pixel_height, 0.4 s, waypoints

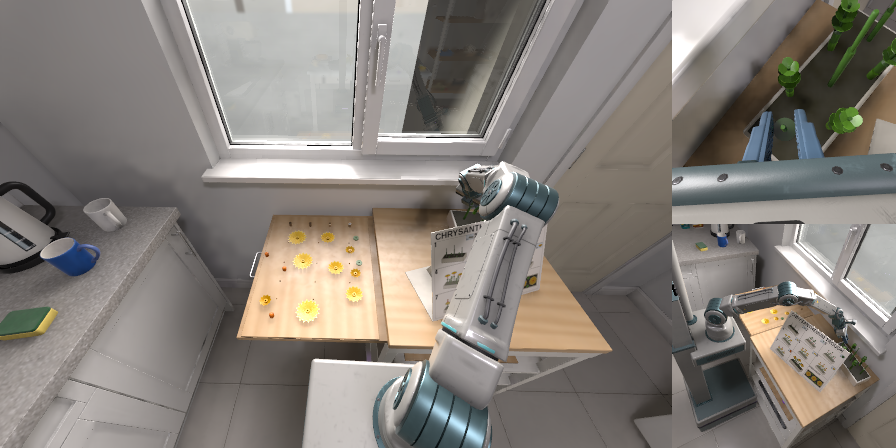R 546 623 727, 47 79 38, 63 0 -78, 21. Base. Head 3 46. Camera 768, 0 72 70, 100 0 0

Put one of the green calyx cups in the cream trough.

R471204134500501500515 B500500500
